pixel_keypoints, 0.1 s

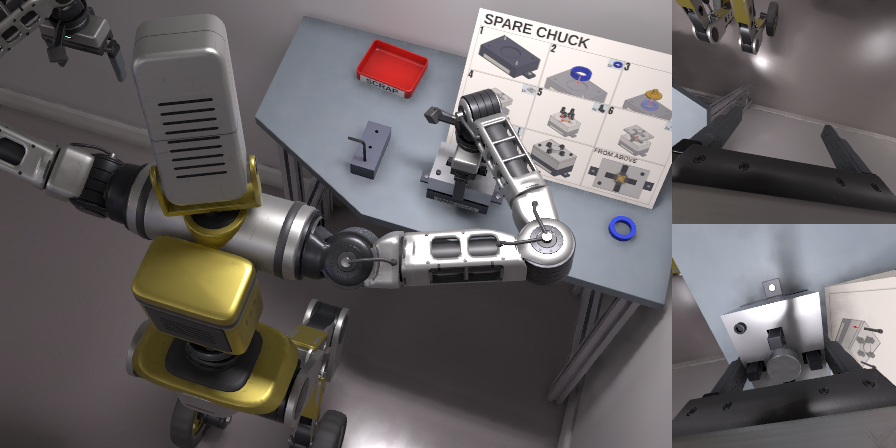R 250 -96 1581, 2 48 88, 34 -83 45, 87. L -448 -290 1498, 2 47 88, -95 -27 16, 110. Base. Camera 1408, -2 -47 -88

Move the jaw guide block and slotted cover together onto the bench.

R639354475624440479637379476 L236196500224251500287276500 B500500500
